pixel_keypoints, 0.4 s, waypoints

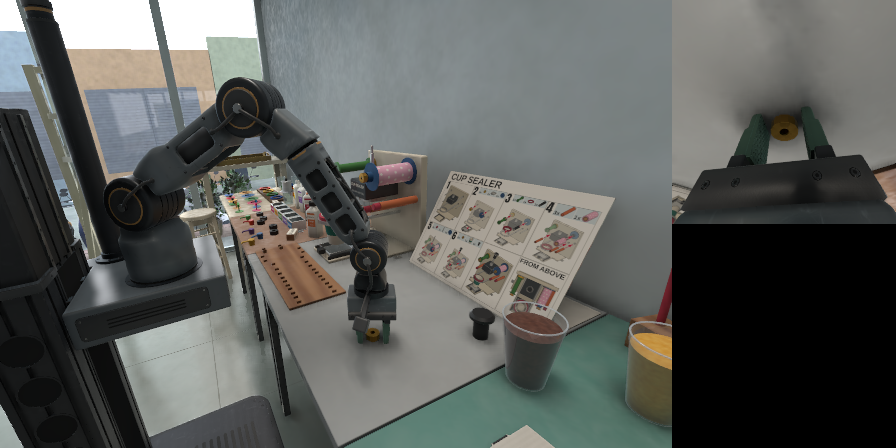R 78 231 669, 7 94 32, -99 3 12, 42. Base. Camera 452, -7 -95 -32

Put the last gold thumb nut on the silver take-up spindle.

R534586500544661502526661498 B500500500
